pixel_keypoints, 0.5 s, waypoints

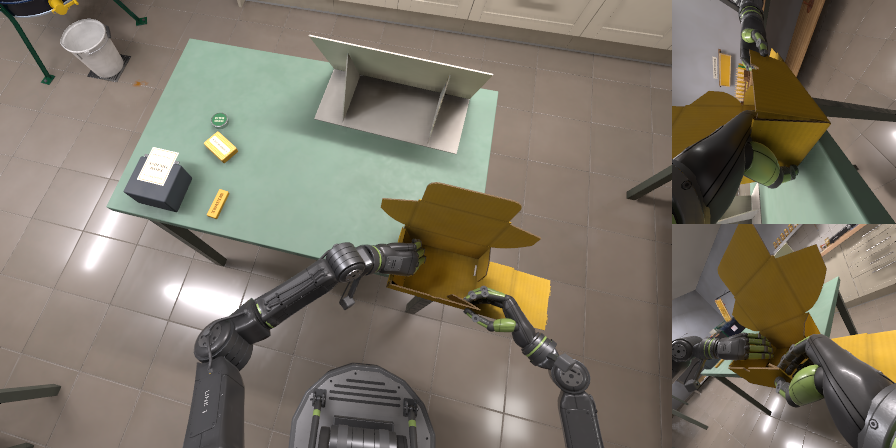R 300 189 823, -93 -5 35, 16 -95 28, 10, tips 16 39 121, 21 63 124, 4 65 124, -12 63 122, -27 65 109. L 166 74 910, 26 -23 94, -94 -26 20, 33, tips 15 -21 125, 20 -71 126, 4 -68 125, -13 -65 122, -28 -66 109. Base. Camera 909, -4 -34 -94

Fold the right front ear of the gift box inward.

R690635500631629502631616499t501512496i500492498m500496499r500496500l500497500 L560570508558541505573547509t501496499i500502499m500500500r500500500l500500500 B500500500
